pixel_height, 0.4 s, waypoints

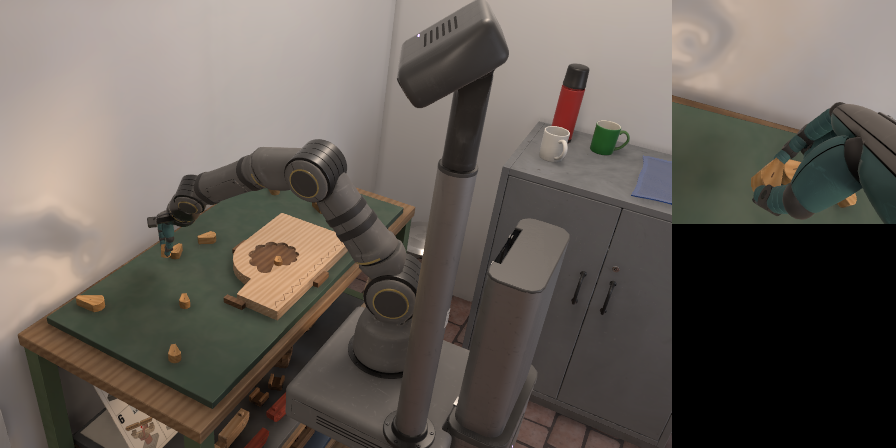R -325 856 1230, -13 99 -6, -47 0 88, 15, tips 13 19 104, 12 55 105, 6 38 53. Base. Camera 948, 4 53 85, 100 -7 0

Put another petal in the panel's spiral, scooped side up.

R216243094500490499485t500508499i501492498m500500500 B500500500
